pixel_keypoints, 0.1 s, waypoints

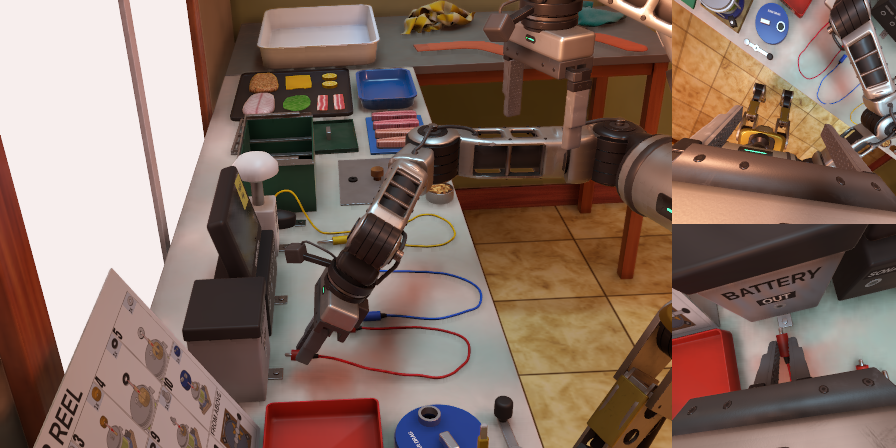R -45 185 1156, -46 78 43, -1 -48 87, 14. L 251 -126 969, 4 87 49, -39 -43 81, 110. Base. Camera 769, -4 -87 -49

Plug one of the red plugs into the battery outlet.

R504596499465693504466680494 L710201500 B500500500
